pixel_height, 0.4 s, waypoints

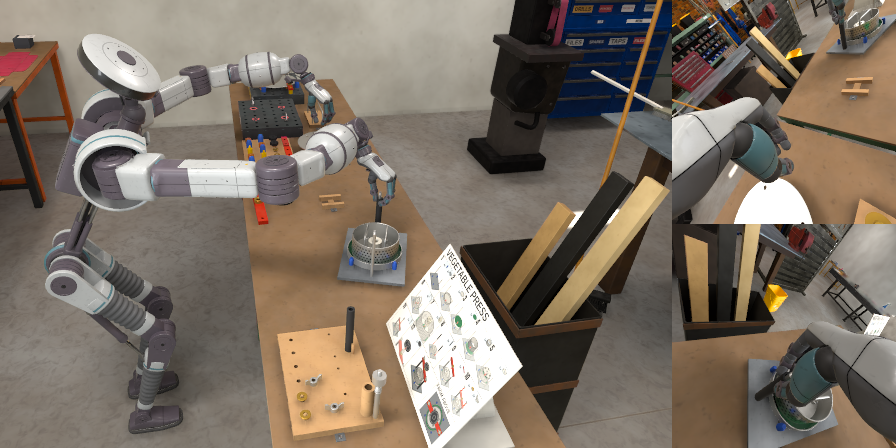R 180 959 1660, -1 100 -1, 79 0 -61, 11, tips 22 41 153, 30 72 154, 6 72 154. L -47 915 2262, 0 100 1, -89 0 45, 16, tips 21 -40 153, 30 -76 155, 6 -76 155. Base. Camera 1107, 1 54 84, 100 -3 0

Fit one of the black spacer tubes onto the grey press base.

R379199141500500500489t501512497i500492497m500496498 L319119193500500500500t500500500i500500500m500499499 B500500500
